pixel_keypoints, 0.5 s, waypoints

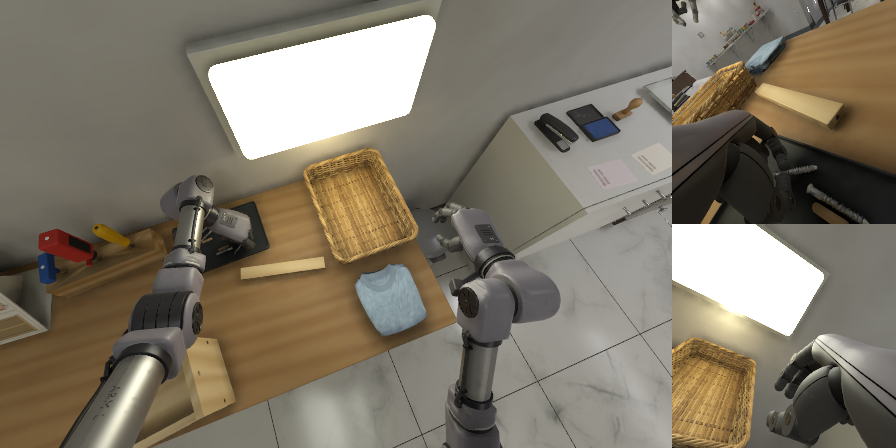R 227 10 636, -19 2 98, -6 -100 1, 23, tips 15 28 124, 22 66 125, 5 66 125, -11 40 66, -27 38 60. L -276 58 874, 0 41 91, -98 -18 8, 0, tips 16 -38 108, 22 -54 109, 5 -44 66, -11 -40 59, -27 -38 54. Base. Head 0 66. Camera 1608, 0 -41 -91

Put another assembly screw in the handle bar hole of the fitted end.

R639505500603522500602489500t500500500i500499500m500500500r500500500l500500500 L390497460401520465407522465t501497499i500503499m500500498r500499499l500499498 B500500500
